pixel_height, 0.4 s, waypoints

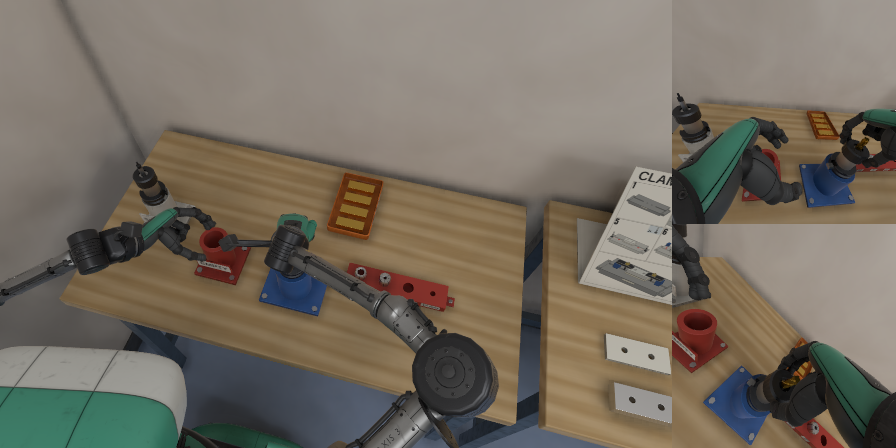R -89 850 462, -2 100 0, 6 0 100, 43, tips 12 17 124, 24 75 125, 6 75 125, -10 42 56, -22 41 51. L -266 822 468, 71 70 -4, -5 0 -100, 62, tips 15 -9 124, 24 -85 125, 6 -85 125, -10 -40 66, -21 -40 60. Base. Camera 1046, 1 85 53, 100 -1 0

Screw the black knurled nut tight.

R289248196499603500486t505517497i499492499m500494498r499500500l501499500 L202239224500500500501t500500500i500500500m500500500r500500500l500500499 B500500500
